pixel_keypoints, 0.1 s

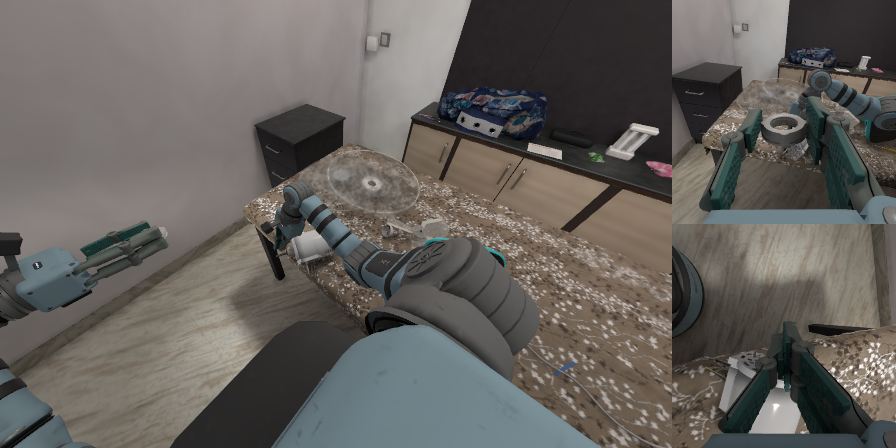R -176 70 726, -35 63 69, -59 -72 37, 0. L -349 20 409, 57 -49 66, 82 35 -45, 45. Camera 702, 0 -67 -74

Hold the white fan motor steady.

R453492484452538481444517503 L217578499316525505303507495
